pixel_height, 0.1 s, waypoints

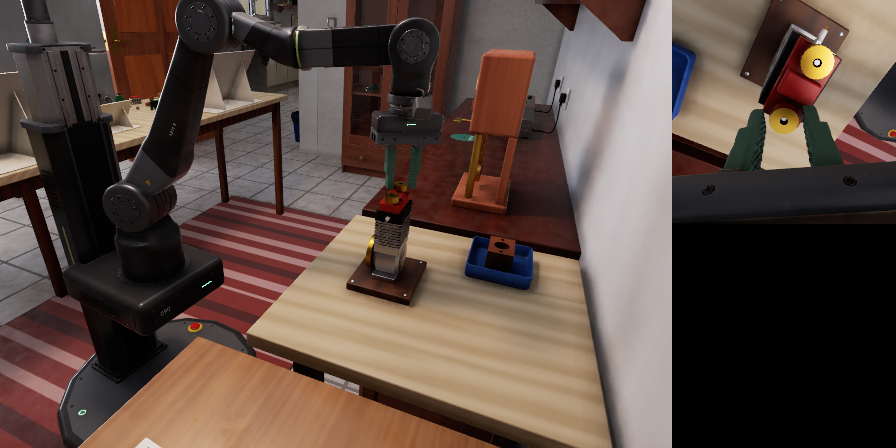R 122 257 691, 0 100 0, -99 0 -16, 31. Base. Camera 448, 1 45 89, 100 -2 0

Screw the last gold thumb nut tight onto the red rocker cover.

R400180191500424500500 B500500500
